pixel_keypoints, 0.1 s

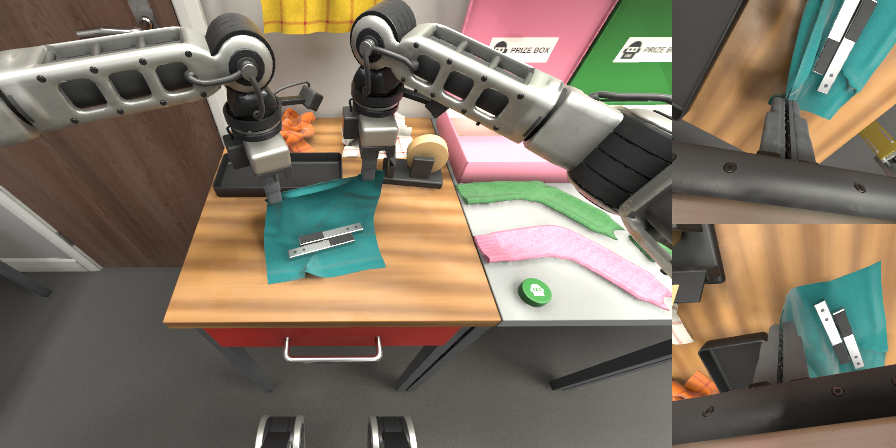R 55 -91 510, 0 61 79, 5 79 -61, 2. L -100 -49 475, 0 62 79, 42 71 -56, 2. Base. Head 0 52. Camera 1248, 0 -62 -79

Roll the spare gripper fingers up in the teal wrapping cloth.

R538326503530416499532426505 L419349526436451523434441518
